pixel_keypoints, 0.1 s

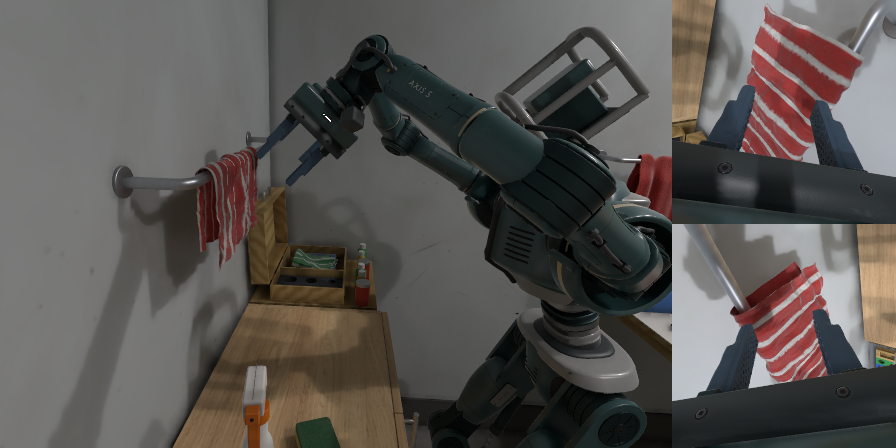R -87 -160 797, -72 69 9, 70 71 7, 51. L -90 -93 609, -71 66 23, -70 -64 -32, 51. Base. Camera 585, 3 -95 -30

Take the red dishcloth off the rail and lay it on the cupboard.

R492311488437354483462393488 L485309485413369488446418482 B500500500
